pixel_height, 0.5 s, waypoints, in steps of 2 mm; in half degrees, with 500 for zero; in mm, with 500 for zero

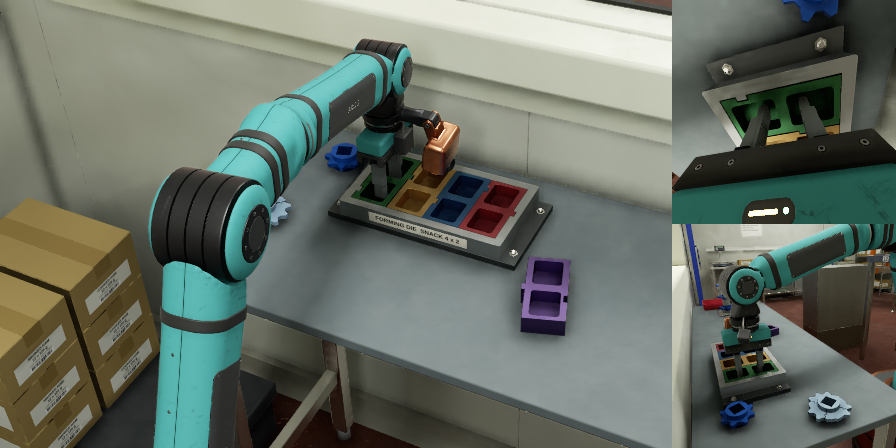R -8 1154 1489, 0 100 0, 50 0 87, 41. Camera 1990, -5 64 77, 100 8 0

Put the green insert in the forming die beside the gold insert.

R387180419500500500501
